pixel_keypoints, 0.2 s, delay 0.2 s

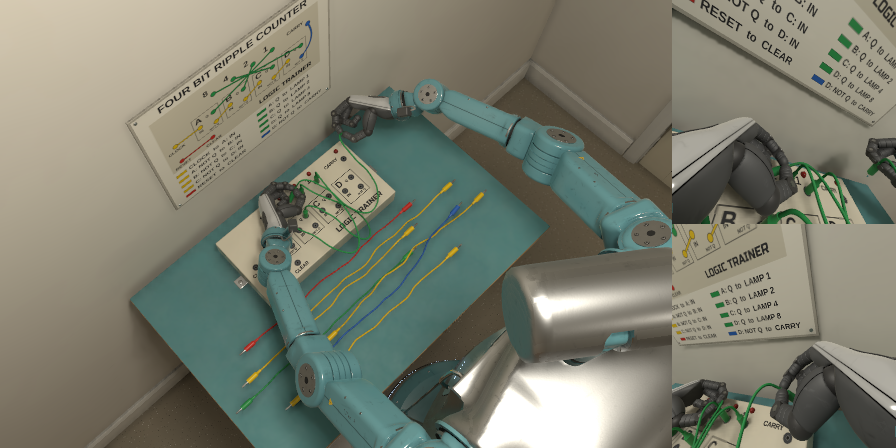R 8 -193 1439, -60 73 32, -68 -68 28, 0, tips 18 38 106, 20 53 107, 6 44 63. L -88 -80 1450, 60 -54 58, 79 50 -36, 0, tips 18 -39 106, 19 -53 108, 7 -45 63. Base. Camera 1387, 0 -38 -93

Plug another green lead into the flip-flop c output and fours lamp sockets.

R536304500t501505497i500496497m500500500 L420489486460453493453447493t500494497i501506496m500500500 B500500500
